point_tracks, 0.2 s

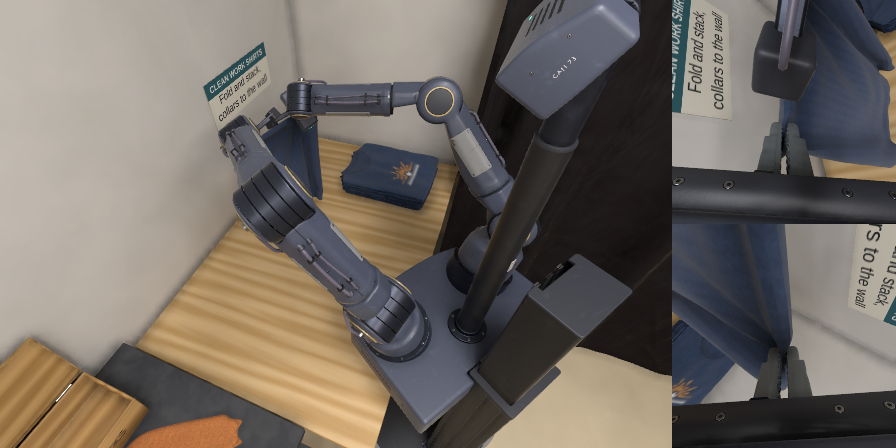R -112 -322 1062, -13 -14 98, -57 -80 -19, 6. L -227 -221 977, -11 -16 98, 57 80 19, 5. Base. Camera 980, -5 -67 -74
0: (298.5, 107.0, 0.944)
1: (299.7, 118.0, 1.064)
2: (294.4, 110.4, 1.059)
10: (245.7, 138.8, 0.859)
11: (254.4, 145.7, 0.979)
12: (248.9, 138.0, 0.974)
base: (0.000, 0.000, 0.000)

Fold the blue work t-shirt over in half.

0: (298.4, 107.0, 0.944)
1: (299.0, 117.1, 1.064)
2: (294.9, 111.2, 1.060)
10: (245.6, 138.8, 0.859)
11: (253.8, 144.9, 0.979)
12: (249.3, 138.7, 0.975)
